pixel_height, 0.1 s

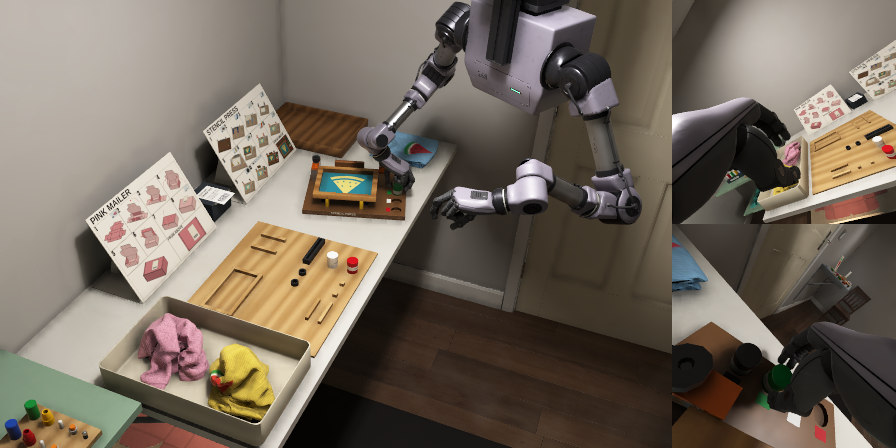R 236 1397 2165, 1 100 -1, 99 -1 -10, 43, tips 15 18 124, 23 75 125, 5 76 125, -11 41 63, -27 38 57. L 284 1038 1456, -52 84 12, 82 54 -20, 40, tips 15 -19 124, 23 -74 126, 5 -74 125, -11 -40 66, -27 -38 59. Base. Camera 1450, 1 59 81, 100 -1 0

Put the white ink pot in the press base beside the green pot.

R397185052500500500499t500500500i500500500m500500500r500499503l500500503 L445218411500500500499t500499500i500501500m500500500r500500500l500500500
